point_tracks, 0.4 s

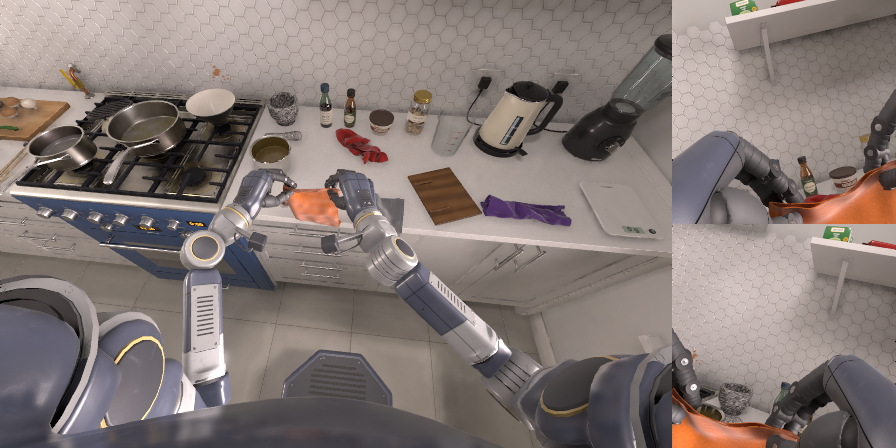R -10 -82 594, -47 -16 87, 4 -99 -16, 0, tips 15 40 124, 23 54 125, 6 55 125, -10 43 56, -22 41 51. L -110 -84 600, 53 -12 84, -5 98 17, 0, tips 15 -39 124, 24 -53 126, 5 -52 125, -10 -43 56, -22 -42 51. Base. Head 6 57. Camera 1128, 0 -54 -84
0: (358.7, 190.6, 0.490)
1: (330.4, 192.3, 0.596)
2: (330.7, 183.7, 0.592)
3: (0.015, 0.040, 0.124)
4: (0.023, 0.054, 0.125)
5: (0.006, 0.055, 0.125)
6: (-0.010, 0.043, 0.056)
7: (-0.022, 0.041, 0.051)
10: (246.4, 187.2, 0.500)
11: (288.2, 191.6, 0.602)
12: (288.3, 183.1, 0.599)
13: (0.015, -0.039, 0.124)
14: (0.024, -0.053, 0.126)
15: (0.005, -0.052, 0.125)
16: (-0.010, -0.043, 0.056)
17: (-0.022, -0.042, 0.051)
base: (0.000, 0.000, 0.000)
head: (0.098, 0.999)

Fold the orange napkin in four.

0: (360.3, 177.6, 0.458)
1: (330.2, 181.8, 0.564)
2: (330.5, 172.6, 0.561)
3: (0.018, 0.059, 0.116)
4: (0.021, 0.045, 0.122)
5: (0.006, 0.046, 0.120)
7: (-0.021, 0.041, 0.051)
10: (240.5, 173.9, 0.469)
11: (285.7, 180.9, 0.571)
12: (285.8, 171.8, 0.568)
13: (0.018, -0.060, 0.116)
14: (0.021, -0.041, 0.121)
15: (0.005, -0.044, 0.120)
16: (-0.010, -0.044, 0.055)
17: (-0.021, -0.041, 0.051)
